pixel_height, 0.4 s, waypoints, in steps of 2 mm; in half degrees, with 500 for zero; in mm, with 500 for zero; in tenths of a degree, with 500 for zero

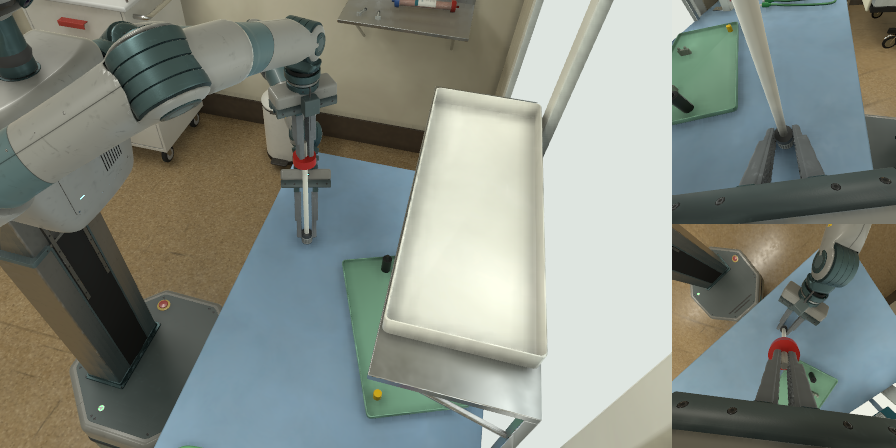R -53 694 823, 0 100 0, 89 0 45, 11. L -55 976 827, 3 70 -71, -100 0 -3, 27. Base. Camera 1845, 2 75 66, 100 -2 0

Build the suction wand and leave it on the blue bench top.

R304149576501502500489 L306232434500499500515 B500500500
